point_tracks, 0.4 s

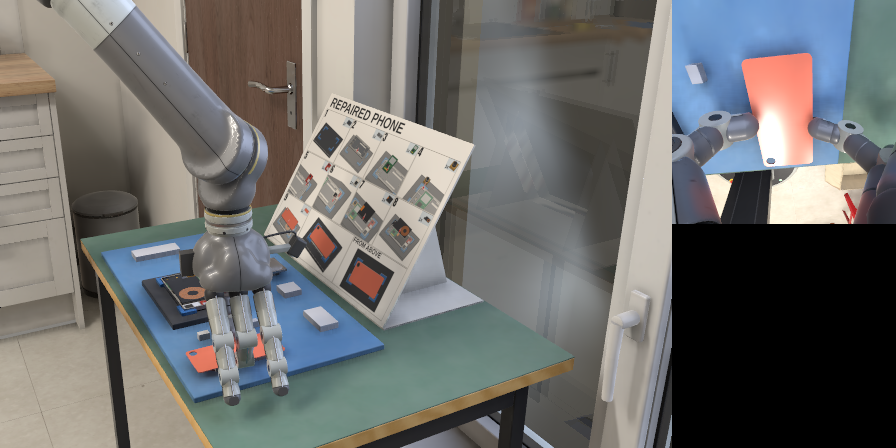R -136 170 1023, 0 94 35, 34 33 -88, 46, tips 0 -36 159, 30 118 163, 0 33 161, -30 118 162. Base. Camera 553, 0 -93 -36
0: (230.2, 267.2, 0.981)
1: (229.1, 336.9, 1.052)
2: (239.9, 360.1, 0.995)
3: (0.000, -0.036, 0.159)
4: (0.030, 0.118, 0.163)
5: (0.000, 0.033, 0.161)
6: (-0.030, 0.118, 0.162)
base: (0.000, 0.000, 0.000)

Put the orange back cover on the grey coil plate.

0: (230.1, 263.3, 0.979)
1: (230.3, 336.0, 1.043)
2: (238.4, 353.6, 1.000)
3: (0.000, -0.034, 0.158)
4: (0.030, 0.114, 0.165)
5: (0.000, 0.031, 0.160)
6: (-0.030, 0.109, 0.169)
